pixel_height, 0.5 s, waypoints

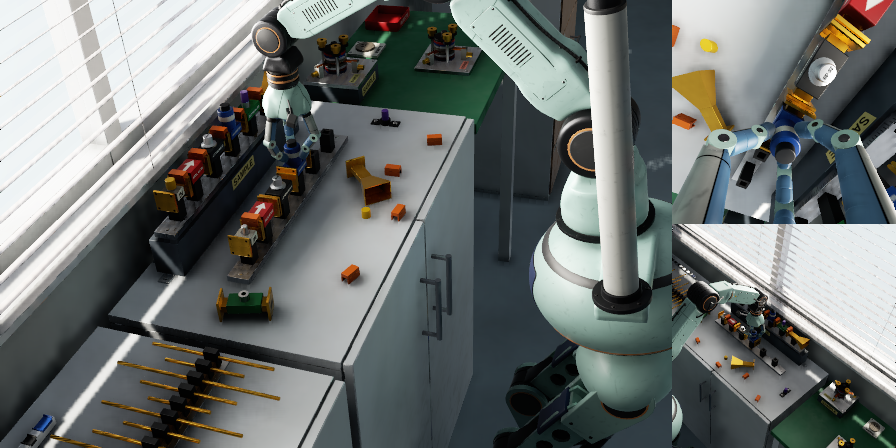R -161 892 1504, 0 100 0, -94 0 35, 26, tips 0 -20 146, 18 11 146, -19 11 146. Base. Camera 1002, -5 58 81, 100 9 0

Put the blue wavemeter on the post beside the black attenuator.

R293155098500500500486t500515493i482491490m519490489 B500501499
